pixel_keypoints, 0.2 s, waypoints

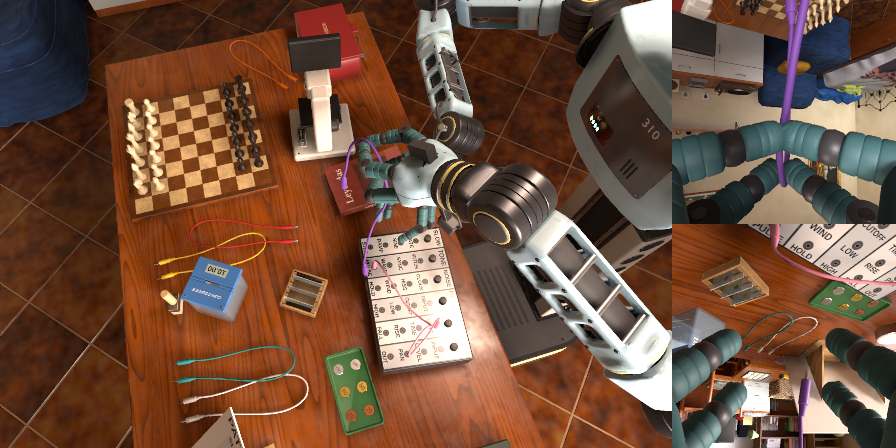R 120 1 966, -45 74 50, 69 64 -33, 47, tips 19 -32 131, 19 32 131, -19 32 131, -19 -32 131. L 51 -93 657, -59 -34 73, -72 63 -28, 0, tips 19 4 110, 19 -6 110, -19 -7 129, -19 6 129. Base. Camera 1874, -2 -44 -90

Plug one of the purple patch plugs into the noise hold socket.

Lt500486487i500521478m500504499r500496499
